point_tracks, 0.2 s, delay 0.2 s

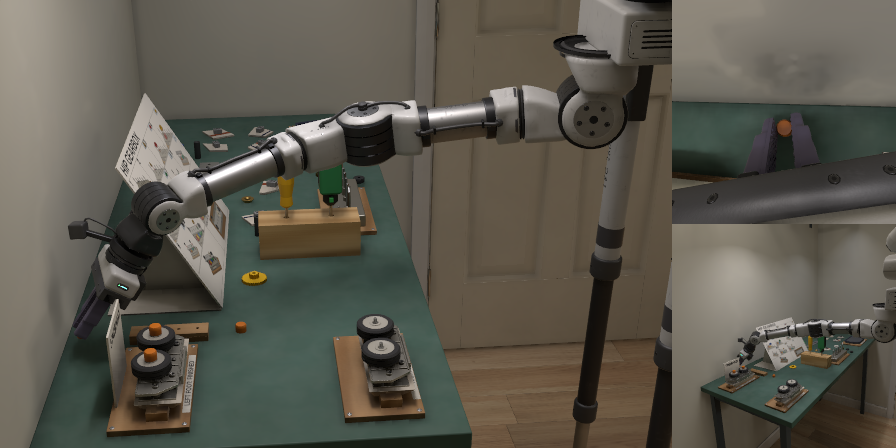R -393 158 1451, -56 82 16, -32 -39 87, 17. Base. Camera 781, -1 -91 -41
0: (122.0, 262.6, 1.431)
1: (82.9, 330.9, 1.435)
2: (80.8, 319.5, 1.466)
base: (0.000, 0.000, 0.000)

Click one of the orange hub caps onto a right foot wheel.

0: (130.1, 212.6, 1.390)
1: (89.1, 280.6, 1.400)
2: (88.0, 274.9, 1.417)
